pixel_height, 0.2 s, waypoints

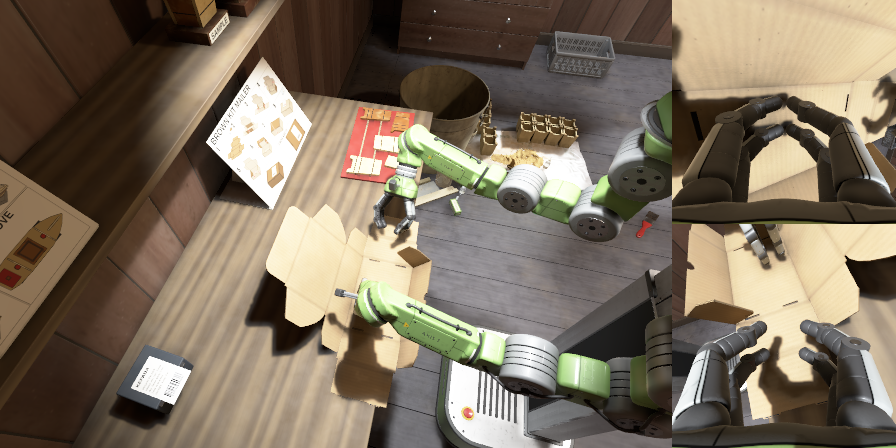R 133 933 625, -26 68 -68, -86 16 49, 36, tips 18 -26 147, 18 26 147, -18 26 147, -18 -26 147. L 52 975 421, -6 89 45, 27 -41 87, 4, tips 19 10 147, 18 -10 147, -18 -7 145, -18 11 147. Base. Camera 996, -2 83 56, 100 3 0

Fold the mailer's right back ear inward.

R373219067491521496500t500500500i500500500m500500500r500500500 L365299007499500500500i500499500m500461507r500499499 B500500500
